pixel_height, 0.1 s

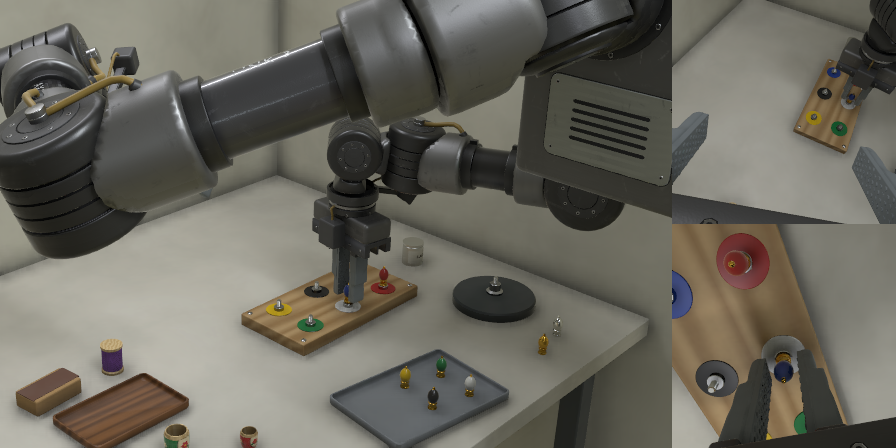R 40 725 1373, 0 100 -1, 64 0 -77, 21. L -190 493 1213, 28 61 74, 90 11 -43, 110. Base. Camera 771, 1 42 91, 100 -3 0

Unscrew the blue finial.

R348288046500559500500 L159170278 B500500500
